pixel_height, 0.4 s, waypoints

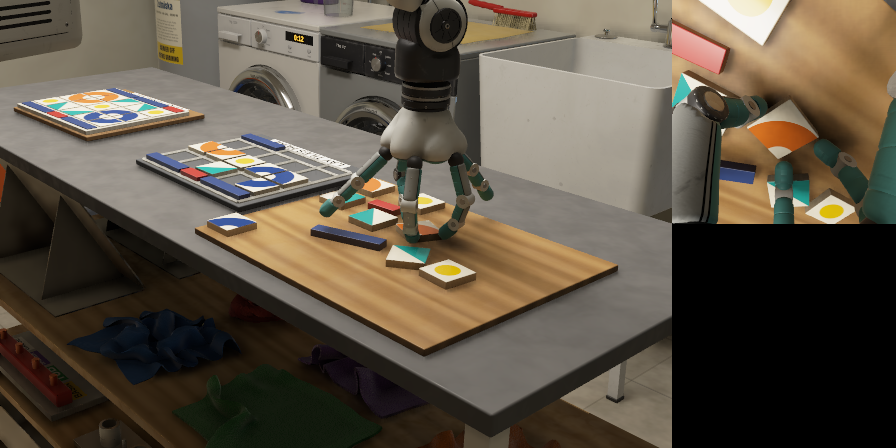R 111 406 1074, 0 100 0, 32 0 -95, 58, tips 0 -37 147, 112 -37 129, 21 30 147, -22 30 147, -113 -37 129. Base. Camera 436, 0 36 93, 100 -1 0

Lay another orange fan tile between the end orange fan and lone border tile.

R418226021500500500478t500508500i500500500m496495500r503496500l501500500
